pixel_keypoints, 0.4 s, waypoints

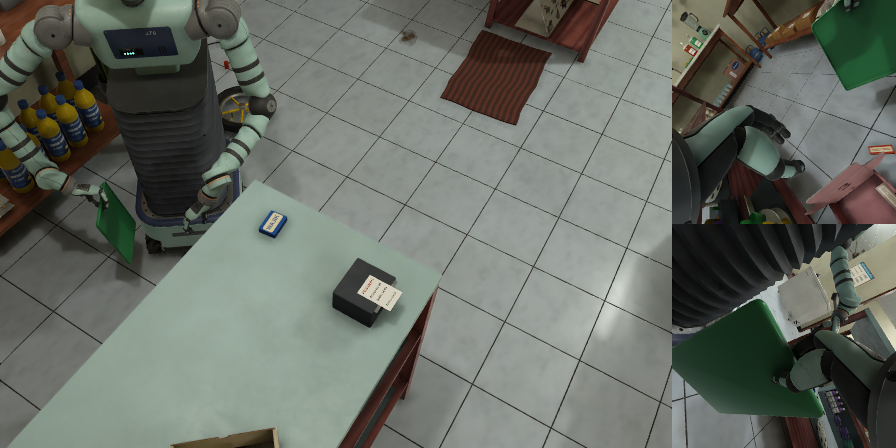R -794 -59 2148, 26 73 63, 96 -23 -13, 0, tips 11 34 104, 18 44 105, 2 44 105. L -455 5 2065, -2 58 81, 76 -52 39, 35, tips 13 -15 104, 18 -63 105, 4 -63 105. Base. Camera 2180, 2 -59 -80

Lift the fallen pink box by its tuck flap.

R254443517269484517274482517t506530483i498480489m502490495 L357478516371503516355518514t500500500i500500500m500500501 B500500500
